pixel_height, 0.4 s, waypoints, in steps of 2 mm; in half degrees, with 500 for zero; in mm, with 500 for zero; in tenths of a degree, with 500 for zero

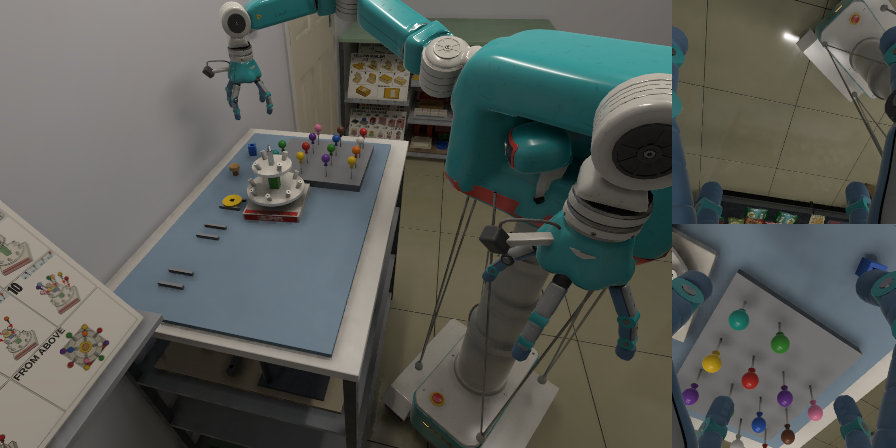R -251 402 987, -2 100 2, 40 -1 92, 104, tips 0 -59 123, 59 0 124, 0 59 124, -59 0 123. L 227 348 257, 0 100 0, -70 0 72, 126, tips 0 73 123, 73 0 123, 0 -73 123, -73 0 123. Base. Camera 1473, -3 64 76, 100 4 0

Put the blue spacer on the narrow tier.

R246121489503446503501t500500500i501500500m500500500r500500500 L550307562t500500500
